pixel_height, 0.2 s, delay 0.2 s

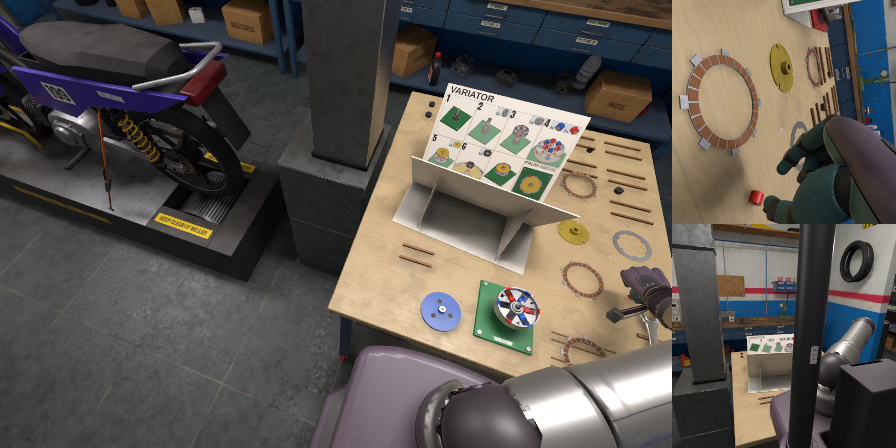R 795 842 315, 53 84 3, -5 -1 100, 12, tips 15 28 125, 16 66 126, 6 43 75, -10 40 66, -21 39 59. Base. Camera 908, 0 85 53, 100 0 0

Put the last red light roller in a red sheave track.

R634290061500489496500t500500500i500500500m500500500r500500500l500500500 B500500500
